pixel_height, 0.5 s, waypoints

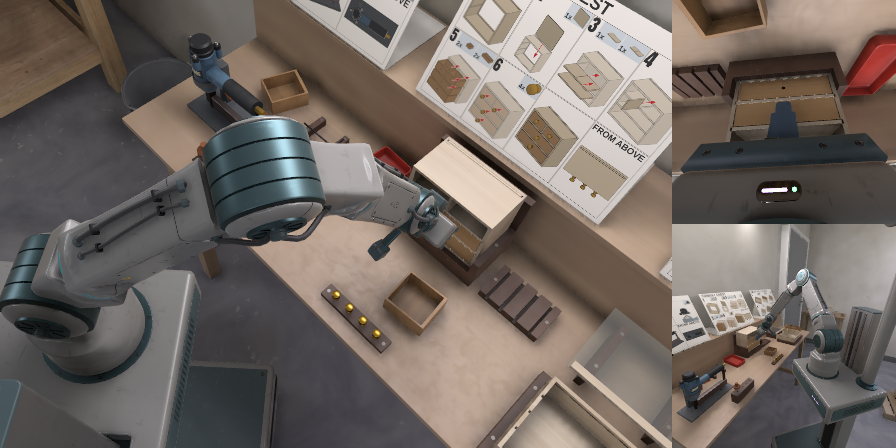R 213 896 535, 38 85 37, -70 0 72, 0. Base. Camera 1030, 3 86 51, 100 -4 0

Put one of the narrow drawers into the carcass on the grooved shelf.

R430239142460457488500 B500500500
